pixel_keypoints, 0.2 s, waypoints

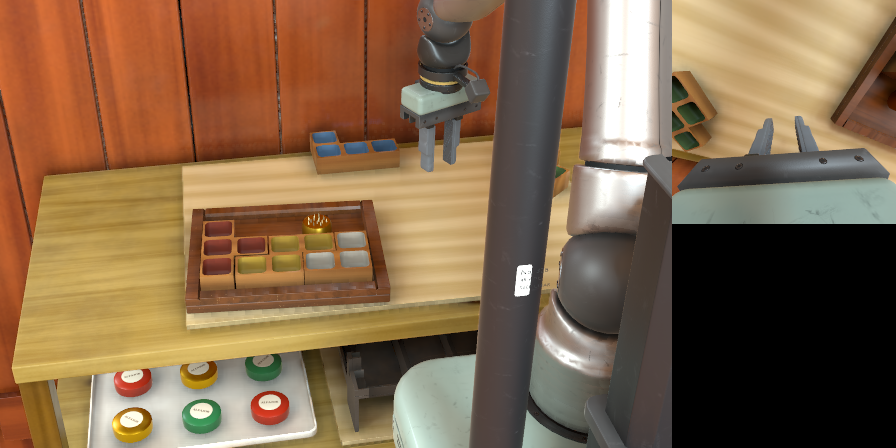R 151 -97 1461, 1 84 54, -84 30 -45, 30. Camera 1622, -1 -84 -54

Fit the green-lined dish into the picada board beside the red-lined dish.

R634278515642379516617395514
